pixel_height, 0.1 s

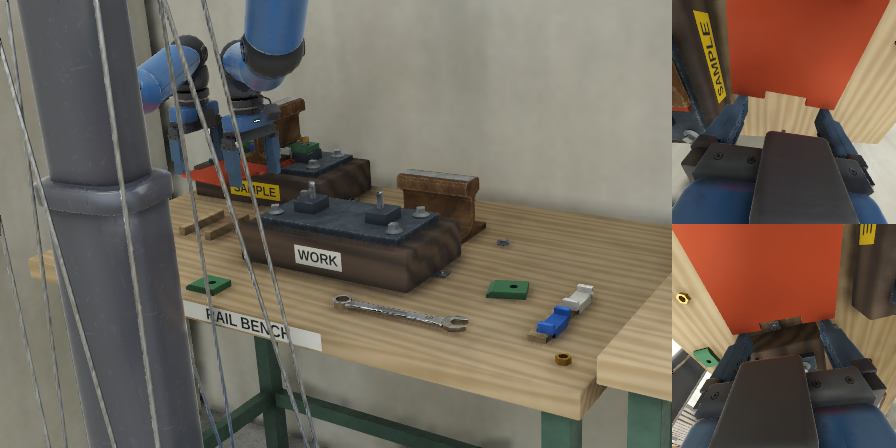R -197 506 1772, 3 100 -2, 66 0 76, 94. L -318 502 1876, -1 100 1, -65 0 -76, 94. Base. Camera 631, -3 33 94, 100 8 0

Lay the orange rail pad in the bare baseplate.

R253170129502499503500 L203161130499499499500 B497457459
